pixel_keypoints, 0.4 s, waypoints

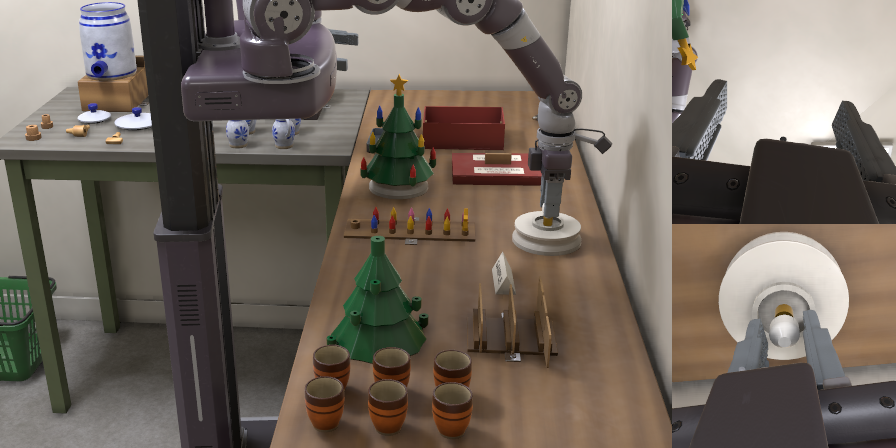R 411 -35 1770, 2 90 43, 4 -43 90, 33. L 27 -395 2108, 97 15 -21, 25 -68 68, 94. Base. Camera 805, -3 -90 -42

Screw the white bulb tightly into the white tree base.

R715385500712480502709464499 L461234500517222500504263500 B500500500
